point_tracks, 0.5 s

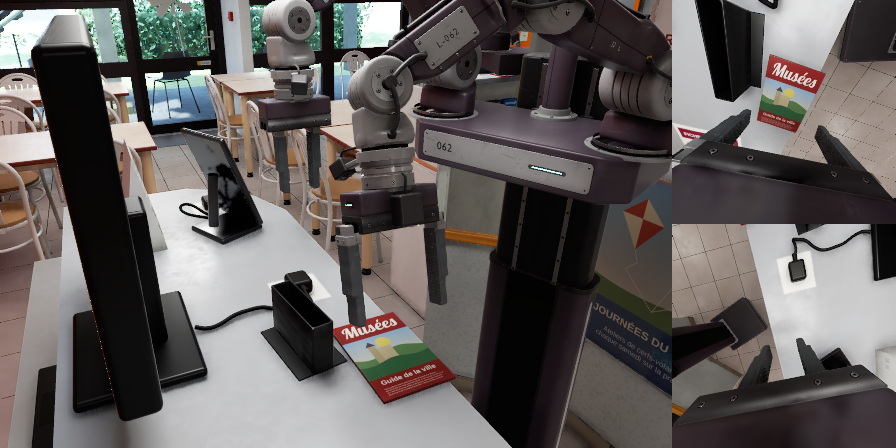R -63 -72 896, 4 94 35, -91 18 -38, 43. L 78 99 636, 10 99 11, 87 -14 46, 110. Camera 434, -1 -91 -42
0: (294.0, 111.6, 0.854)
1: (315.3, 178.9, 0.908)
2: (281.4, 184.4, 0.883)
10: (389.1, 206.4, 0.623)
11: (439.3, 292.3, 0.666)
12: (352.8, 314.8, 0.606)

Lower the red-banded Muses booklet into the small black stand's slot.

0: (293.9, 111.8, 0.854)
1: (315.1, 179.1, 0.908)
2: (281.6, 184.5, 0.884)
10: (387.5, 221.4, 0.629)
11: (438.4, 307.7, 0.666)
12: (348.3, 328.0, 0.613)
